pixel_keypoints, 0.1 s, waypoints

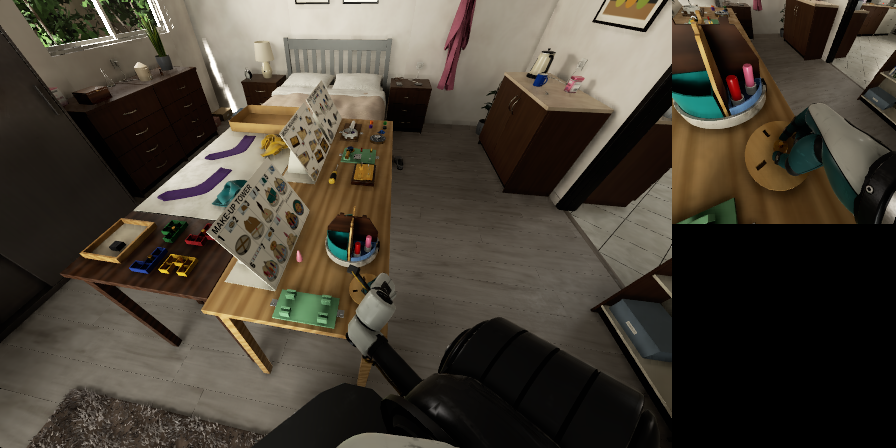R 106 205 787, -31 34 89, 77 -46 45, 8, tips 15 30 124, 16 62 125, 7 44 67, -10 40 59, -21 40 54. Base. Head -34 43. Camera 745, -1 -71 -70

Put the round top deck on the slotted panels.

R549583492529593496533587490t504535485i506468484m500500498r500501498l500501498 B500501500
